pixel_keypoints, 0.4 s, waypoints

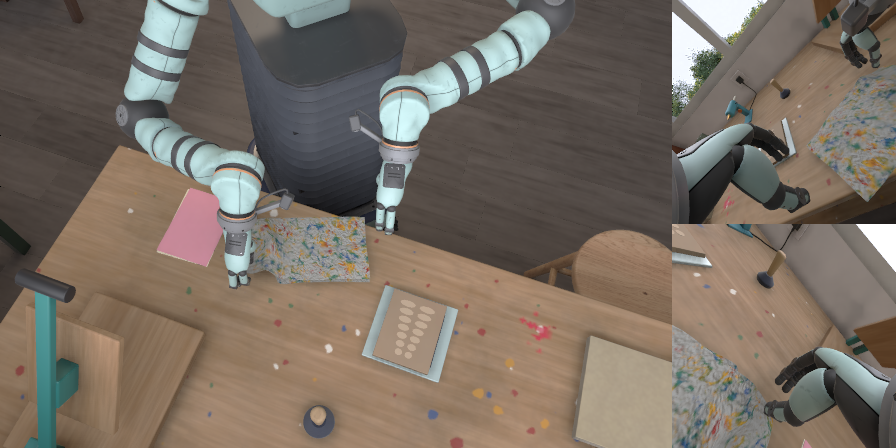R -162 83 1007, 1 37 93, -21 91 -36, 23, tips 12 22 105, 18 57 105, 3 57 105. L 85 -22 978, -1 46 89, 9 -89 45, 48, tips 12 -9 104, 18 -69 105, 3 -70 105. Camera 968, 1 -46 -89

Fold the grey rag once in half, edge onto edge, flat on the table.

R379513482393531488391583472t500487500i500513500m500513500 L543458527538482525538535522t500501501i500499501m500500500
